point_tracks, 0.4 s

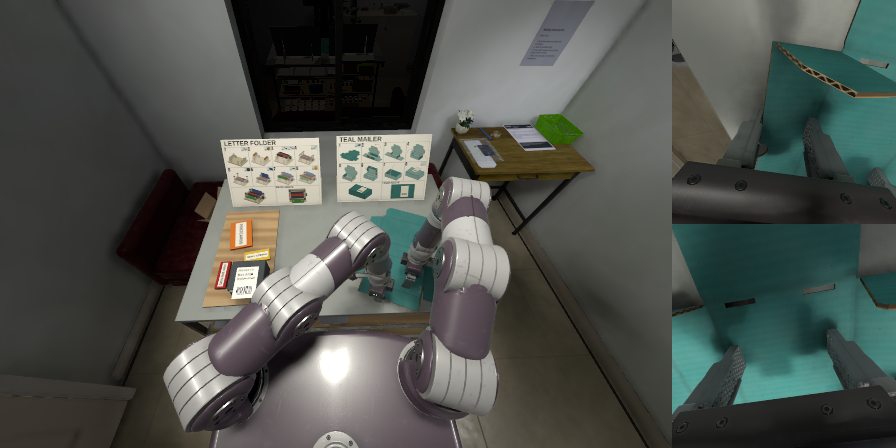R 277 191 929, 0 61 80, -33 75 -57, 91. L 160 247 878, 16 57 80, 34 -80 50, 45. Base. Camera 868, 0 -61 -79
0: (415.7, 257.3, 0.833)
1: (409.5, 260.6, 0.960)
2: (405.0, 285.7, 0.897)
10: (378.5, 278.2, 0.781)
11: (381.3, 282.7, 0.894)
12: (376.8, 299.7, 0.861)
base: (0.000, 0.000, 0.000)

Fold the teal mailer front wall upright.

0: (414.8, 259.0, 0.841)
1: (408.9, 262.3, 0.968)
2: (404.2, 287.3, 0.904)
10: (381.2, 270.1, 0.773)
11: (383.7, 275.7, 0.886)
12: (379.4, 292.2, 0.854)
